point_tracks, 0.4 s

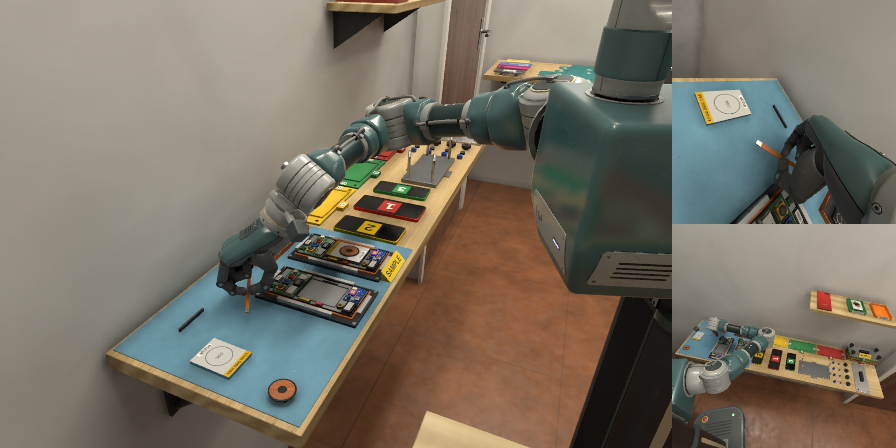R -151 121 822, -1 87 48, -99 5 -11, 0, tips 18 37 107, 19 54 108, 6 45 63, -10 42 56, -22 42 51. Base. Camera 1325, 0 -88 -48
0: (240.3, 232.8, 0.763)
1: (252.3, 293.4, 0.823)
2: (240.4, 294.2, 0.820)
3: (0.018, 0.037, 0.107)
4: (0.019, 0.054, 0.108)
5: (0.006, 0.045, 0.063)
6: (-0.010, 0.042, 0.056)
7: (-0.022, 0.042, 0.051)
base: (0.000, 0.000, 0.000)

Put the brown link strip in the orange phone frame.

0: (287.0, 222.5, 0.788)
1: (294.8, 280.6, 0.851)
2: (285.0, 284.5, 0.841)
3: (0.019, 0.044, 0.103)
4: (0.020, 0.049, 0.105)
6: (-0.010, 0.043, 0.056)
